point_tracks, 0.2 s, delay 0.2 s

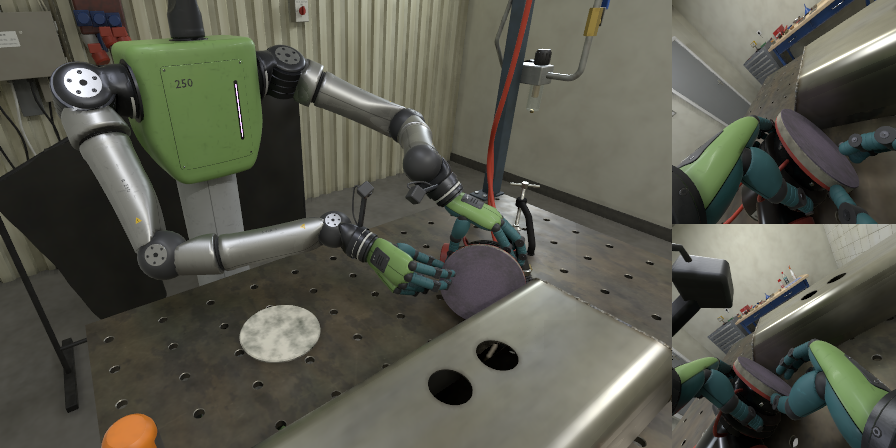R 198 87 762, 94 23 25, 13 43 -89, 29, tips 14 22 125, 24 66 125, 6 66 125, -10 40 66, -22 39 59. L 283 72 794, 19 91 36, -85 -3 52, 96, tips 21 16 122, 20 -104 124, 2 -112 123, -13 -108 121, -27 -95 107. Camera 544, -2 -88 -47
0: (382.6, 256.6, 0.732)
1: (437.2, 263.3, 0.784)
2: (446.7, 277.4, 0.740)
3: (0.014, 0.022, 0.125)
4: (0.024, 0.066, 0.125)
5: (0.006, 0.066, 0.125)
6: (-0.010, 0.040, 0.066)
7: (-0.022, 0.039, 0.059)
10: (478.0, 202.3, 0.750)
11: (451.6, 258.0, 0.824)
12: (514.2, 262.7, 0.764)
13: (0.021, 0.016, 0.122)
14: (0.020, -0.104, 0.124)
15: (0.002, -0.112, 0.123)
16: (-0.013, -0.108, 0.121)
17: (-0.027, -0.095, 0.107)

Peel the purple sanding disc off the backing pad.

0: (383.0, 259.7, 0.724)
1: (439.5, 268.4, 0.769)
2: (446.4, 279.0, 0.737)
3: (0.016, 0.033, 0.124)
5: (0.006, 0.065, 0.125)
10: (476.8, 204.3, 0.752)
11: (451.6, 259.9, 0.825)
12: (512.8, 264.5, 0.765)
13: (0.011, -0.012, 0.125)
14: (0.020, -0.079, 0.128)
15: (0.004, -0.089, 0.126)
16: (-0.012, -0.104, 0.122)
17: (-0.028, -0.097, 0.106)
